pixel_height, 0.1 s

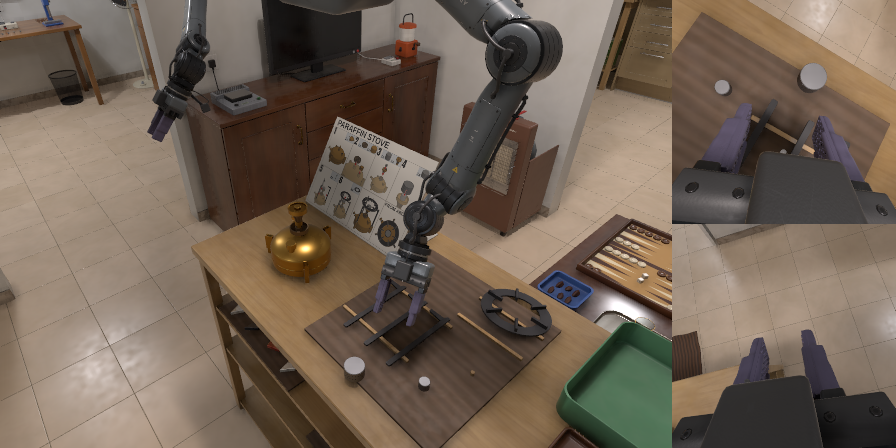R -523 542 1195, -54 76 -36, -55 0 83, 36. L 107 720 665, -30 82 -50, -86 -1 50, 64. Base. Camera 854, -1 59 81, 100 2 0

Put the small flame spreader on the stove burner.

R155133312 L404327117496465501500
